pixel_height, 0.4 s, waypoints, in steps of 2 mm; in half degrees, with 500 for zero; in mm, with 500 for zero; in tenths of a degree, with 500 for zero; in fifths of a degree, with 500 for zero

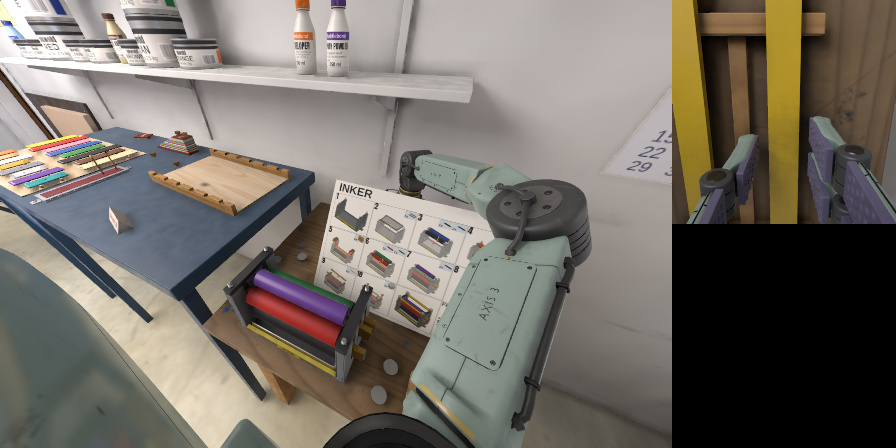R 220 506 576, 0 100 0, 43 0 90, 34. Base. Head 32 39. Camera 1356, 0 64 77, 100 0 0

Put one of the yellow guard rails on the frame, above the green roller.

R399230425501500500466 B500500500
